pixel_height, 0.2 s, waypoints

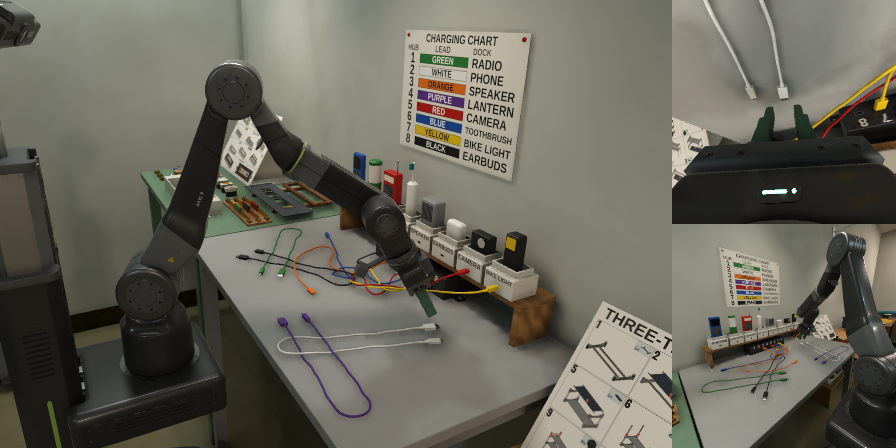R 199 553 978, 46 88 6, -12 0 99, 28. Base. Camera 610, 0 36 93, 100 -1 0

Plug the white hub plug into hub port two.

R426310044500498498500 B500500500
